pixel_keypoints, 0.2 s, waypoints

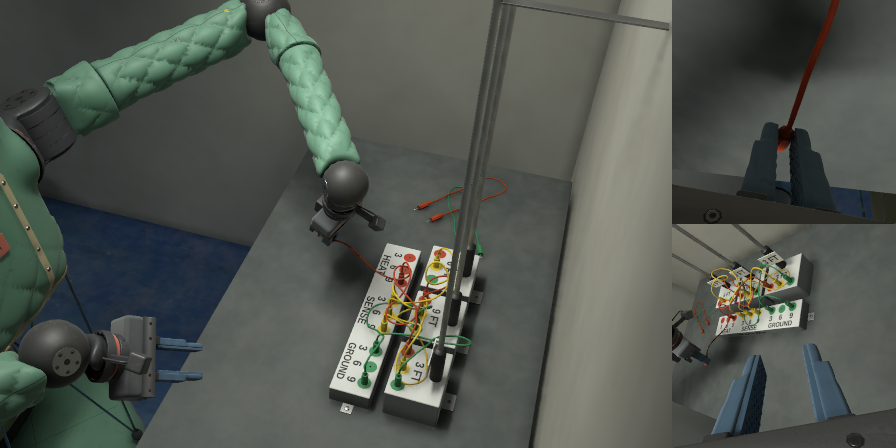R -211 202 1166, 74 16 66, 5 95 -30, 31. L -12 26 1669, -14 49 86, -62 63 -46, 11. Base. Camera 1249, 1 -74 -68

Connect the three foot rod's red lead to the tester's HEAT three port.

R282697500356678500356730500 L499455495496509495501500492 B500500500
